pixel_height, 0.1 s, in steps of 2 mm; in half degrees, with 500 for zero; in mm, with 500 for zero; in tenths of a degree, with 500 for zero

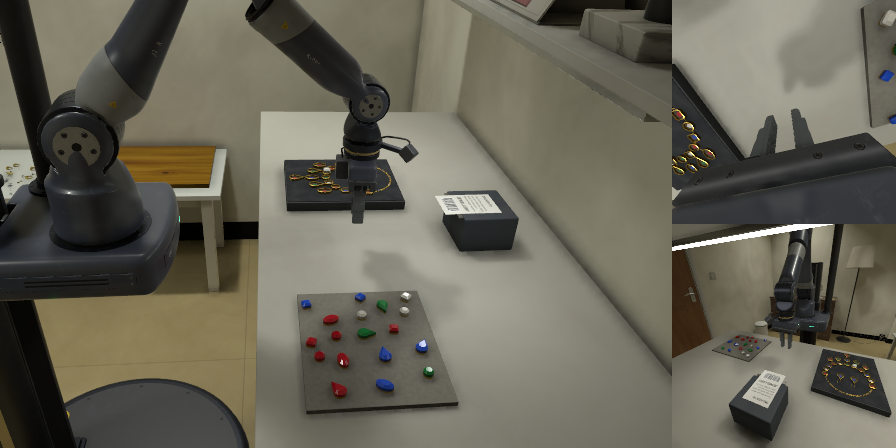R 64 527 925, 0 100 1, 2 1 -100, 24. Base. Camera 1428, 2 51 86, 100 -4 0

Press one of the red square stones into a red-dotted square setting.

R365229450499502500500 B500500500
